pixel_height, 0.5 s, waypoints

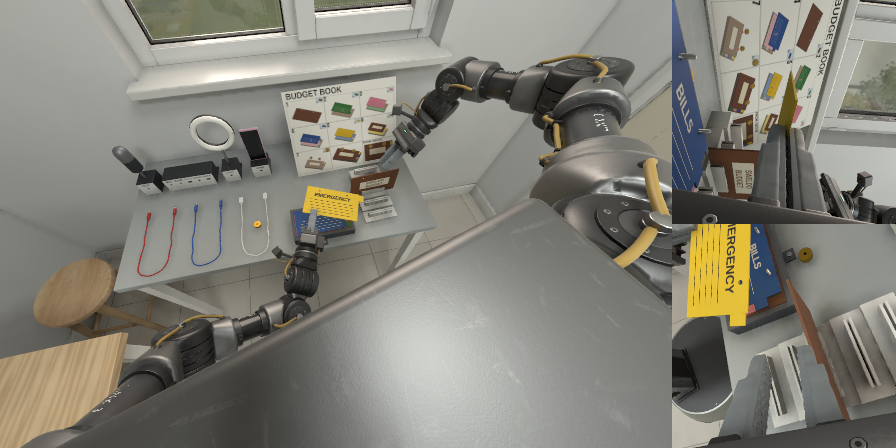R 155 542 543, -60 76 -25, -14 21 97, 22. L -69 601 388, 11 -4 99, 13 -99 -6, 1. Base. Camera 728, 0 86 51, 100 0 0

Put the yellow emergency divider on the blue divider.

R384163163529484476500 L305227080473461482499 B500500500
